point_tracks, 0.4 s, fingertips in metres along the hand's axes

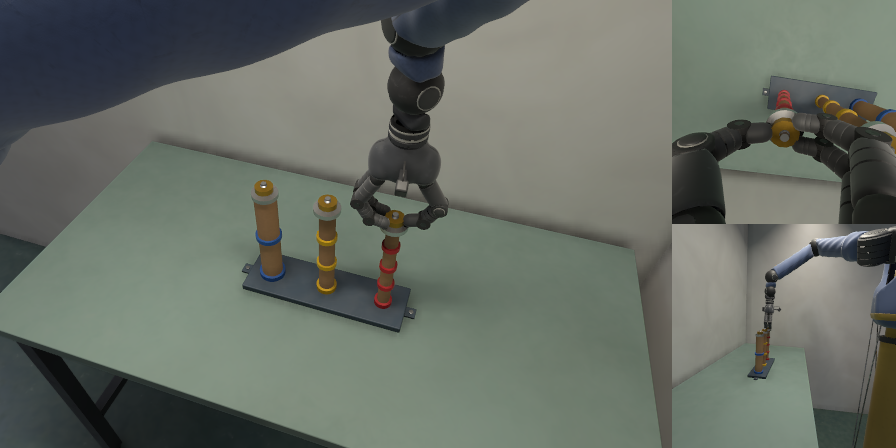R 103 -3 864, -2 70 71, -98 -17 14, 21, tips 0 -24 158, 15 18 159, -15 20 160. Base. Camera 859, 2 -71 -71
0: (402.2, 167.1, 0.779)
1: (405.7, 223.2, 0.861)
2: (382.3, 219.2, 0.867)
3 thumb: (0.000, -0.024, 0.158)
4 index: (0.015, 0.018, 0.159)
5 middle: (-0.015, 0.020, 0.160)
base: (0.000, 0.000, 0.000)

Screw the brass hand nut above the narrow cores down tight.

0: (402.5, 166.3, 0.780)
1: (401.6, 222.2, 0.862)
2: (386.8, 218.7, 0.867)
3 thumb: (0.000, -0.010, 0.150)
4 index: (0.015, 0.007, 0.153)
5 middle: (-0.015, 0.006, 0.153)
